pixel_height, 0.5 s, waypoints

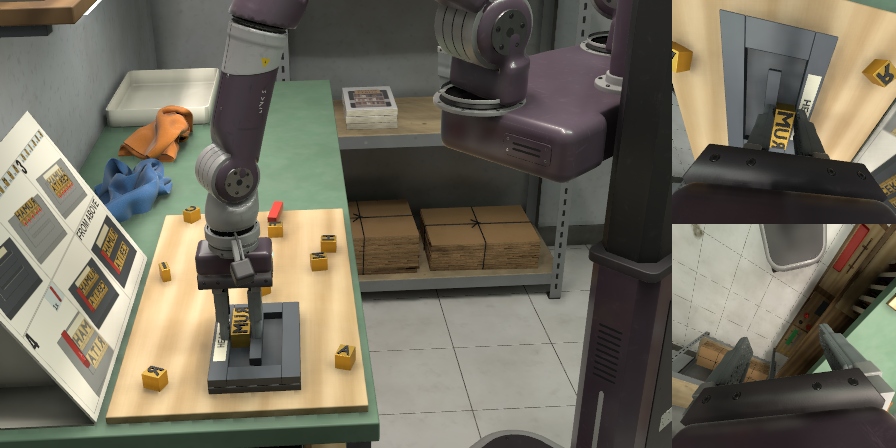R 232 475 1579, 0 100 0, -73 0 -69, 94. L -141 628 975, 0 100 0, -100 0 -5, 31. Base. Camera 675, -1 44 90, 100 2 0

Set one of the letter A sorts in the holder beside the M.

R463078200500500500500 L240314067500497500500 B500500500
